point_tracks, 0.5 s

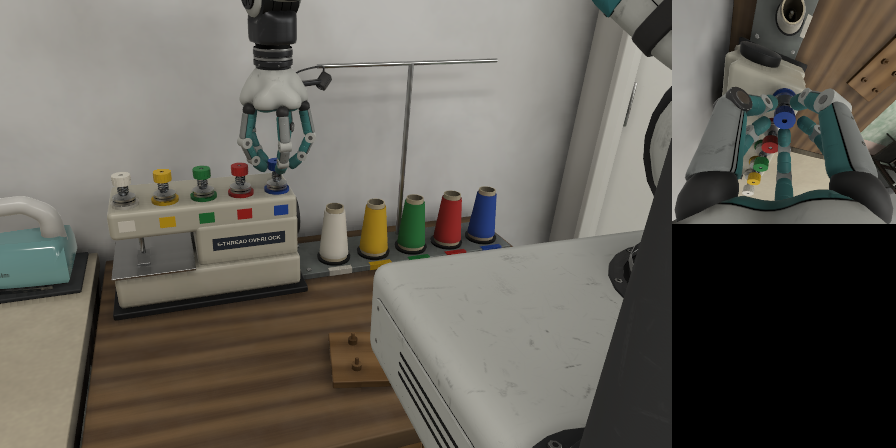R -98 -105 888, -2 90 44, -27 41 -87, 36, tips 0 -26 146, 24 -8 146, 15 21 147, -15 21 146, -25 -8 146. Base. Camera 524, 2 -90 -44
0: (272.9, 84.9, 0.836)
1: (281.1, 153.7, 0.912)
2: (268.8, 164.3, 0.864)
3: (0.000, -0.026, 0.146)
4: (0.024, -0.008, 0.146)
5: (0.015, 0.021, 0.147)
6: (-0.015, 0.021, 0.146)
7: (-0.025, -0.008, 0.146)
base: (0.000, 0.000, 0.000)

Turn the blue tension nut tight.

0: (273.1, 85.4, 0.836)
1: (271.6, 155.0, 0.908)
2: (278.5, 163.9, 0.869)
3: (0.000, -0.022, 0.146)
4: (0.020, -0.006, 0.146)
5: (0.012, 0.017, 0.147)
6: (-0.013, 0.017, 0.146)
7: (-0.021, -0.007, 0.146)
